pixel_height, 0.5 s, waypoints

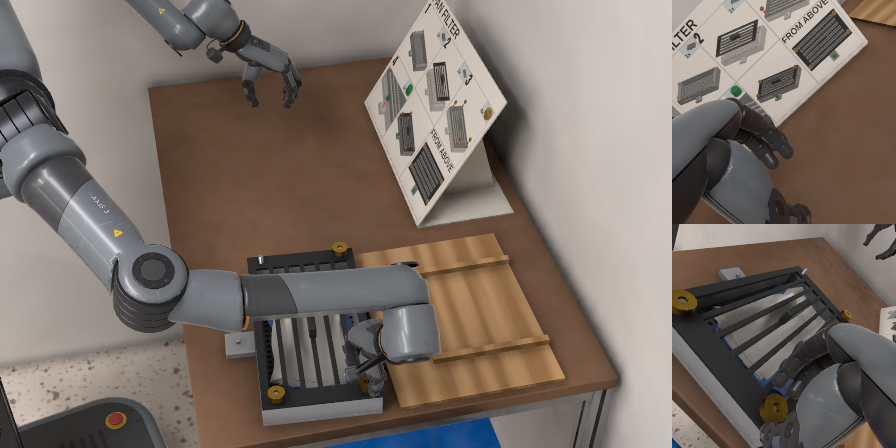R 36 1232 1047, 1 100 1, -40 -1 91, 34, tips 17 22 123, 26 72 125, 6 72 124, -13 40 66. L -137 1152 1680, -2 100 1, -99 -2 -11, 46, tips 17 -16 124, 26 -78 125, 6 -78 125, -15 -78 121. Base. Camera 1307, -1 66 75, 100 1 0

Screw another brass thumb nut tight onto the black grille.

R367378072498400500499t500500500i500500500m500501500r500501499 L270098155500500500501t500501500i500500500m500499499r500500500 B500500500
